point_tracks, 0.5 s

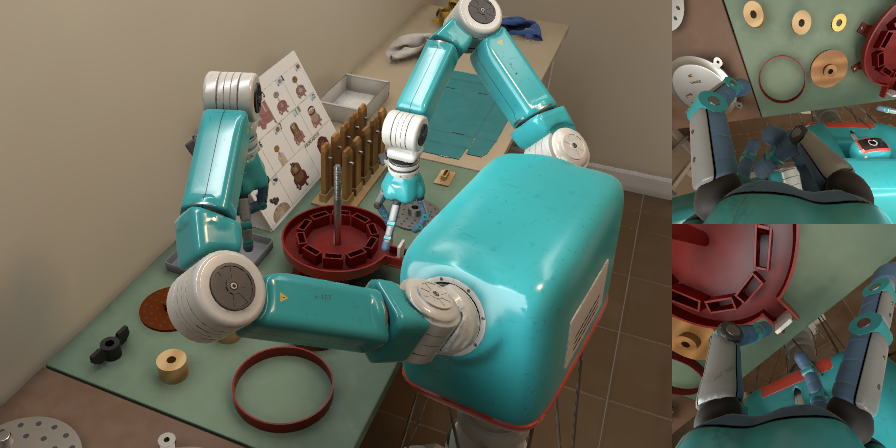R 133 0 1427, 3 80 60, 92 22 -33, 40, tips 0 -27 123, 96 0 109, 0 27 123, -96 0 109. L -141 -1 1091, 0 81 59, -20 -57 79, 14, tips 0 -26 78, 53 0 123, 0 -53 123, 15 0 89. Base. Camera 1760, 0 -81 -59
0: (402.7, 172.8, 1.355)
1: (386.8, 219.9, 1.437)
2: (415.2, 226.3, 1.417)
3: (0.000, -0.027, 0.123)
4: (0.096, 0.000, 0.109)
5: (0.000, 0.027, 0.123)
6: (-0.096, 0.000, 0.109)
10: (237.0, 155.2, 1.021)
11: (242.4, 216.4, 1.105)
12: (244.5, 229.0, 1.078)
13: (0.000, -0.026, 0.078)
14: (0.053, 0.000, 0.123)
15: (0.000, -0.053, 0.123)
16: (0.015, 0.000, 0.089)
base: (0.000, 0.000, 0.000)

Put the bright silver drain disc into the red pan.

0: (402.7, 172.8, 1.355)
1: (392.8, 221.2, 1.433)
2: (409.1, 224.9, 1.421)
3: (0.000, 0.018, 0.095)
4: (0.077, 0.000, 0.122)
5: (0.000, 0.045, 0.123)
6: (-0.066, 0.000, 0.127)
10: (237.1, 155.2, 1.021)
11: (242.4, 216.1, 1.105)
12: (244.6, 229.3, 1.077)
13: (0.000, -0.024, 0.085)
16: (0.017, 0.000, 0.080)
